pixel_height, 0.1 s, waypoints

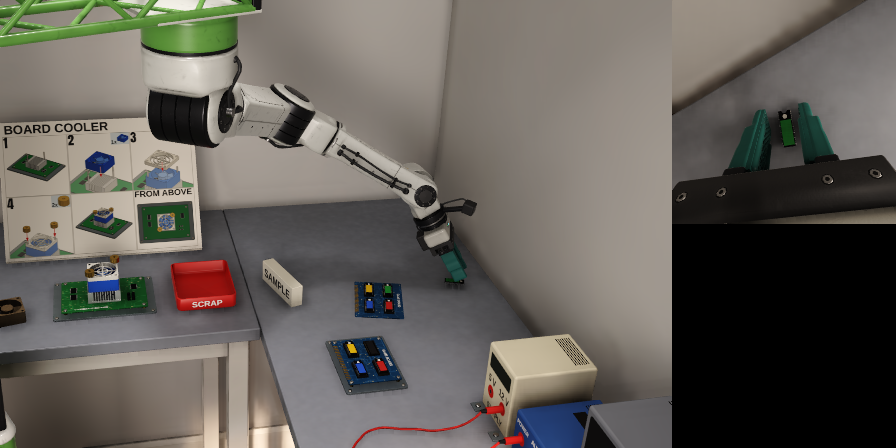R 314 1011 1810, 51 86 -6, -11 -1 -99, 32. Base. Camera 1047, 2 45 89, 100 -5 0

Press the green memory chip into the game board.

R458269035501501500500 B500500500
